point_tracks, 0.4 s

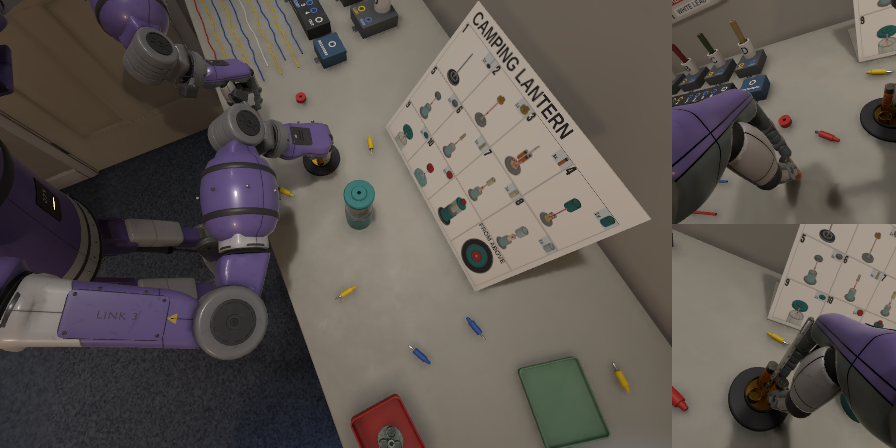R -41 -159 711, 10 12 99, 98 -21 -7, 9, tips 16 30 124, 16 64 125, 7 45 64, -10 42 58. L -186 -261 735, 23 44 87, -69 71 -17, 2, tips 15 -35 124, 16 -58 125, 7 -45 63, -10 -43 56. Base. Camera 681, -8 -32 -94
0: (305.9, 126.8, 0.592)
1: (309.5, 151.2, 0.712)
2: (322.6, 148.2, 0.710)
3: (0.016, 0.030, 0.124)
4: (0.016, 0.064, 0.125)
5: (0.007, 0.045, 0.064)
6: (-0.010, 0.042, 0.058)
10: (224.0, 59.8, 0.631)
11: (248.7, 109.5, 0.733)
12: (255.8, 103.3, 0.737)
13: (0.015, -0.035, 0.124)
14: (0.016, -0.058, 0.125)
15: (0.007, -0.045, 0.063)
16: (-0.010, -0.043, 0.056)
base: (0.000, 0.000, 0.000)

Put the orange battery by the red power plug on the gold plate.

0: (311.5, 123.2, 0.555)
1: (313.9, 149.7, 0.675)
2: (328.5, 146.4, 0.673)
3: (0.015, 0.028, 0.124)
4: (0.015, 0.065, 0.125)
5: (0.007, 0.044, 0.073)
6: (-0.010, 0.041, 0.066)
10: (225.0, 60.1, 0.631)
11: (249.9, 109.6, 0.733)
12: (256.4, 103.8, 0.736)
13: (0.017, -0.046, 0.121)
14: (0.018, -0.046, 0.121)
15: (0.007, -0.045, 0.062)
